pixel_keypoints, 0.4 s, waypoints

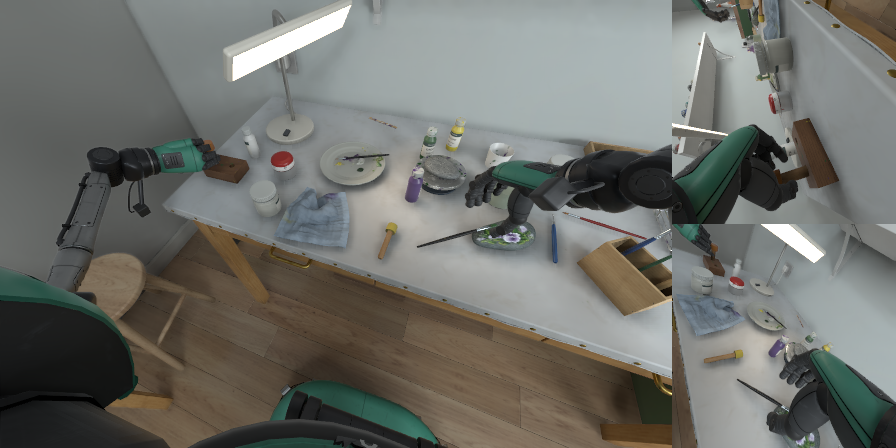R 255 -15 447, -5 58 82, -27 -79 55, 50, tips 15 14 124, 21 79 125, 4 79 125, -12 80 122, -27 82 109. L -344 -178 703, 8 -39 92, -100 2 9, 16, tips 15 -25 124, 15 -69 126, 6 -43 73, -10 -40 64, -21 -38 59. Base. Camera 505, -5 -60 -80

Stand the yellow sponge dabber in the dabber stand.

R693405500658508504637465497t500500500i500500500m500501500r500500500l500500500 L343401366371406400382406401t500500500i500500500m500499501r500500501l500499501 B500500500
